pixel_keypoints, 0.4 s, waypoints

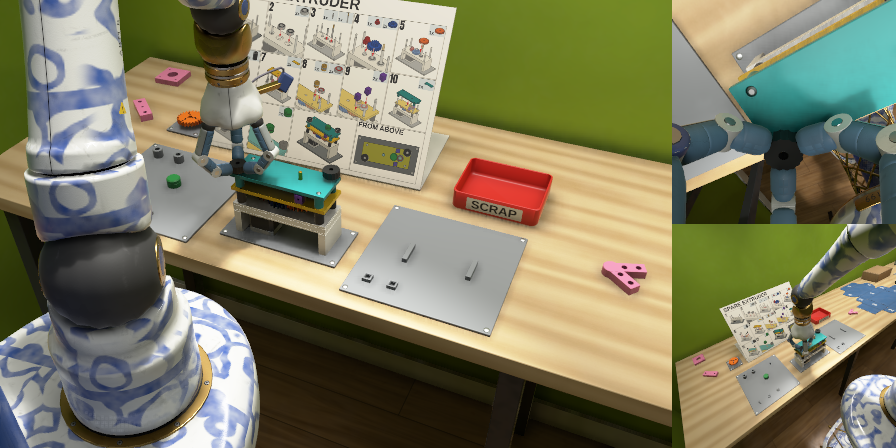R -144 -81 1050, 1 78 62, 12 62 -78, 20, tips 0 -18 132, 15 9 132, -16 9 132. Base. Camera 694, -1 -79 -62

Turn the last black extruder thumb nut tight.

R394311500403411495403425506t500507495i489494492m511491492 B500500500
